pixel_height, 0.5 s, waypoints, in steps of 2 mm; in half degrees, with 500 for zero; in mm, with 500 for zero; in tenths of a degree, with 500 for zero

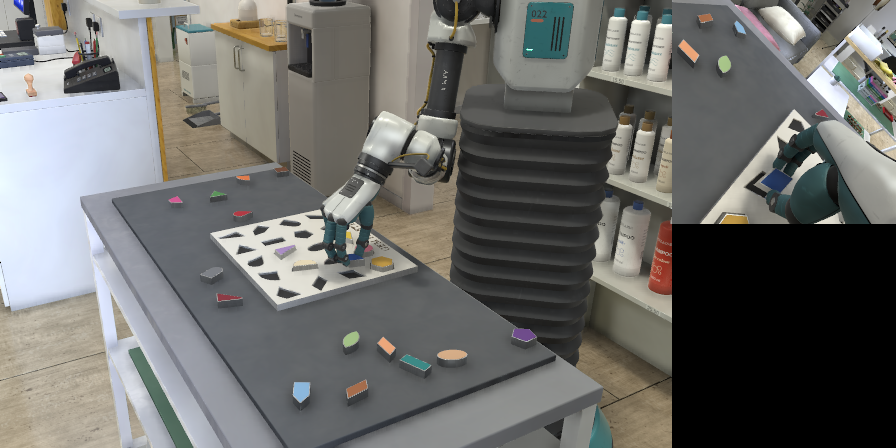R 25 564 1126, 0 100 0, -76 0 -65, 21, tips 15 28 124, 23 64 125, 6 64 125, -10 42 56, -22 42 51. Base. Camera 1426, 0 41 91, 100 0 0

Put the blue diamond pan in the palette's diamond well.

R349255430500500500485t501513496i499493498m500494498r500500500l501499501 B500500500
